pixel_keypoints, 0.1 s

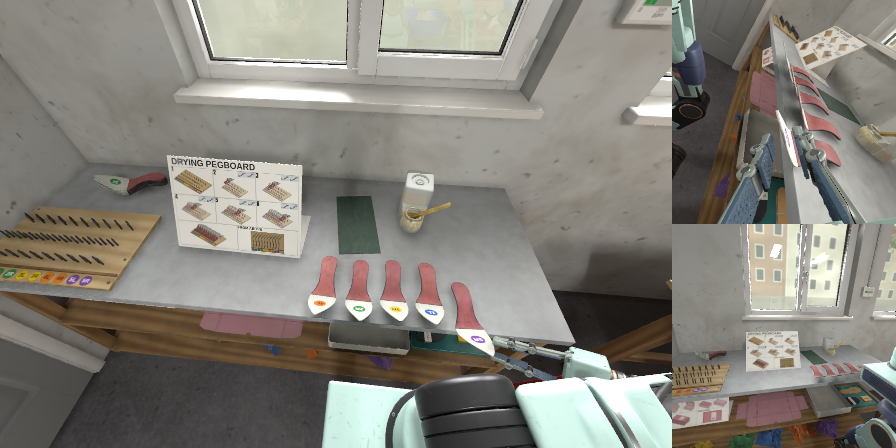R 404 308 667, -80 -10 59, 2 -99 -15, 28. Base. Head 6 49. Camera 757, 0 -66 -75

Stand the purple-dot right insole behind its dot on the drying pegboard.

R718714514656697513658671513 E499500
